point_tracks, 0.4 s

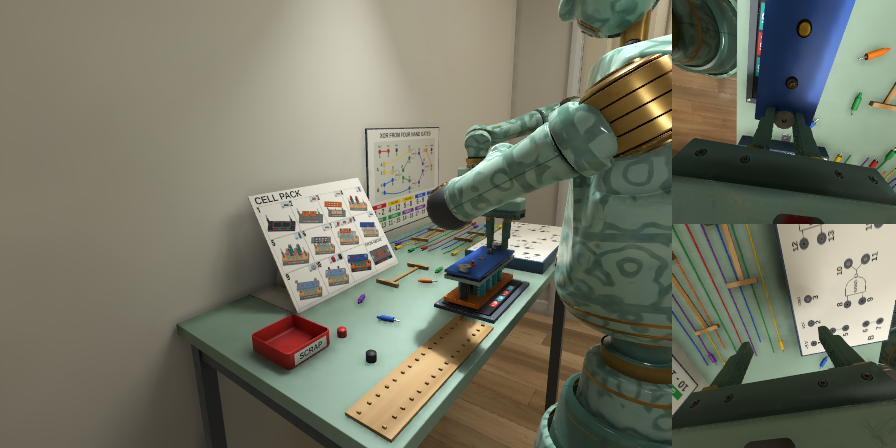R 460 -64 1212, 5 97 23, 74 12 -66, 92. L 416 52 948, 5 97 22, -72 -12 69, 26. Base. Camera 388, -5 -97 -22
0: (475.9, 166.8, 1.185)
1: (458.2, 202.1, 1.249)
2: (491.7, 204.9, 1.175)
10: (498.8, 196.9, 0.921)
11: (487.5, 241.6, 0.964)
12: (505.4, 244.4, 0.932)
base: (0.000, 0.000, 0.000)

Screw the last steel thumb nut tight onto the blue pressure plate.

0: (475.9, 166.7, 1.185)
1: (458.2, 202.1, 1.249)
2: (491.8, 204.9, 1.175)
10: (498.6, 196.7, 0.921)
11: (493.8, 241.7, 0.958)
12: (498.7, 243.7, 0.939)
